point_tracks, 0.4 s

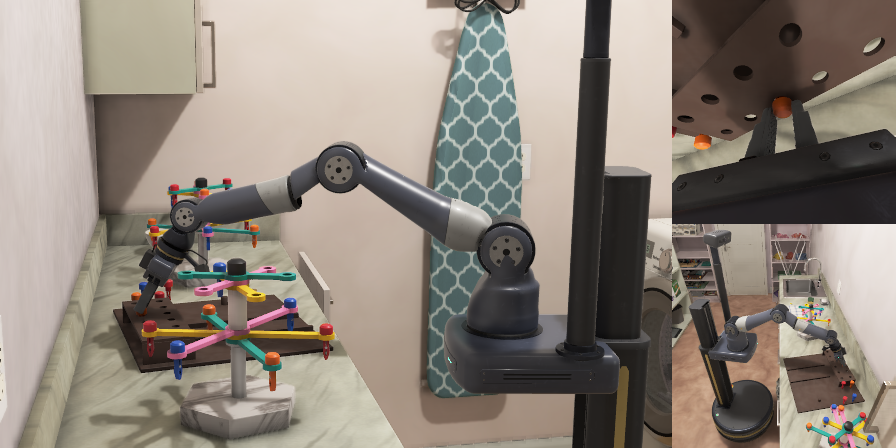R -414 173 1978, -49 86 17, -2 19 -98, 21. Base. Camera 633, 0 -98 -19
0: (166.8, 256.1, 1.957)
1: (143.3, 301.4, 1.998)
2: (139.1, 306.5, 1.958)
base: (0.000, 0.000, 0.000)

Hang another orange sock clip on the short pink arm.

0: (166.2, 236.5, 1.949)
1: (141.5, 283.4, 1.980)
2: (139.4, 285.8, 1.960)
